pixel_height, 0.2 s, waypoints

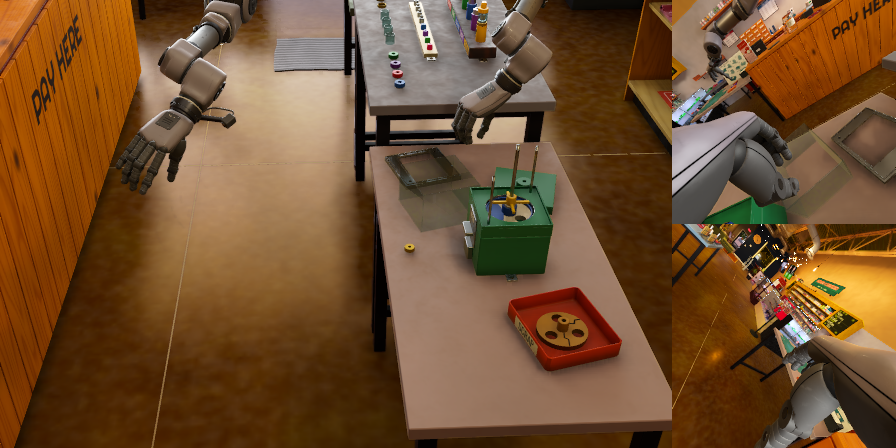R -359 896 1400, -36 90 -24, -35 -37 -86, 96, tips 15 -12 123, 26 105 124, 5 106 125, -16 106 122, -40 102 103. L 307 975 1719, -3 100 3, 98 3 18, 25, tips 15 -27 125, 22 -66 125, 5 -67 126, -13 -67 122, -32 -68 110. Base. Camera 1179, 0 58 81, 100 1 0

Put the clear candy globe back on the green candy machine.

R155180283500500500500t500500500 L468148160498500497499t500500500i500500500m500500500r500500500l500500500 B500500500
